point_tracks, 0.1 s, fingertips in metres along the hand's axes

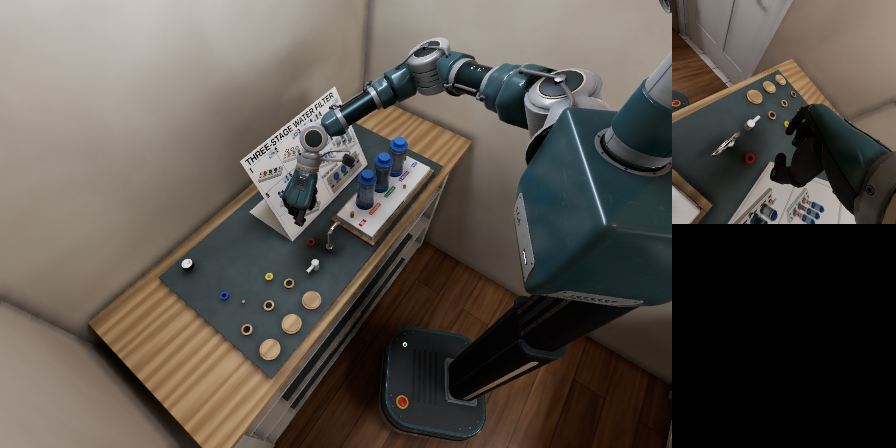R -81 -22 974, 0 57 82, -37 76 -53, 19, tips 17 23 106, 17 71 107, 6 44 74, -10 40 66, -21 39 60. Base. Camera 954, 0 -57 -82
0: (302.8, 186.8, 0.875)
1: (308.8, 209.8, 0.984)
2: (302.9, 220.3, 0.963)
3 thumb: (0.017, 0.023, 0.106)
4 index: (0.017, 0.071, 0.107)
5 middle: (0.006, 0.044, 0.074)
6 ring: (-0.010, 0.040, 0.066)
7 little: (-0.021, 0.039, 0.060)
base: (0.000, 0.000, 0.000)

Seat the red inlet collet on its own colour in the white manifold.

0: (303.8, 198.0, 0.911)
1: (309.6, 218.9, 1.020)
2: (303.9, 229.3, 0.999)
5 middle: (0.007, 0.043, 0.074)
6 ring: (-0.010, 0.040, 0.067)
